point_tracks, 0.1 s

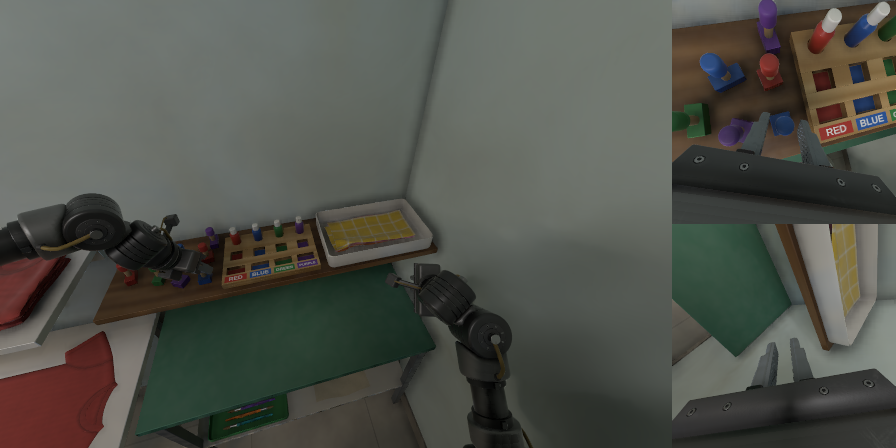R 206 156 669, 4 12 99, 4 -99 12, 18. L -363 119 684, 9 38 92, 98 11 -14, 40. Base. Head 0 41. Camera 1643, 0 -75 -66
0: (429.1, 289.2, 0.550)
1: (414.1, 290.4, 0.667)
2: (414.1, 275.3, 0.671)
10: (167.8, 255.9, 0.573)
11: (209.0, 269.2, 0.680)
12: (188.6, 266.2, 0.688)
base: (0.000, 0.000, 0.000)
head: (0.001, 0.722)

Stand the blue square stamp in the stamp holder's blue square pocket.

0: (429.2, 289.2, 0.550)
1: (414.1, 290.4, 0.667)
2: (414.1, 275.4, 0.671)
10: (168.0, 256.2, 0.573)
11: (209.1, 269.3, 0.680)
12: (188.6, 266.2, 0.688)
